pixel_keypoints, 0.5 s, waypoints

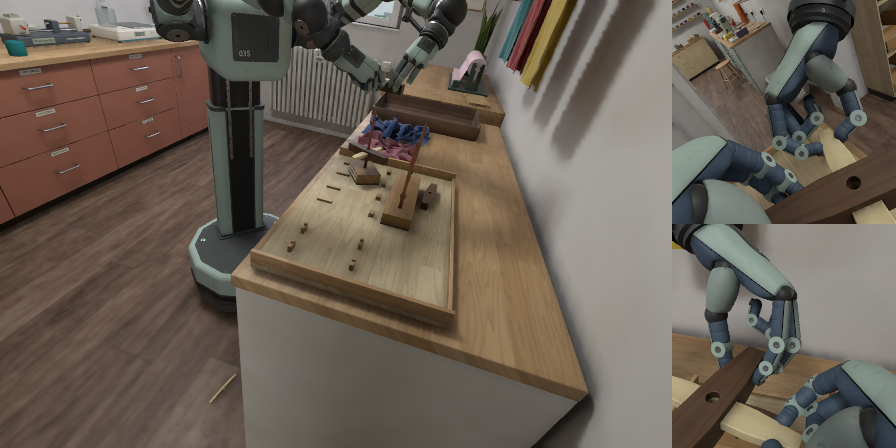R 76 -310 771, 22 33 92, 84 42 -35, 5, tips 15 26 90, 16 50 92, 5 37 53, -8 36 47. L 138 -324 782, -46 67 58, 32 -48 81, 18, tips 12 -23 105, 20 -53 106, 6 -54 105, -9 -36 47. Base. Camera 1255, 12 -81 -57

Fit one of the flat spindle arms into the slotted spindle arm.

R524234501526294502537301499t500499500i500501500m500500500r500500500 L589215500558291492557293508t503471488i497515494m499514493r500500500 B500500500
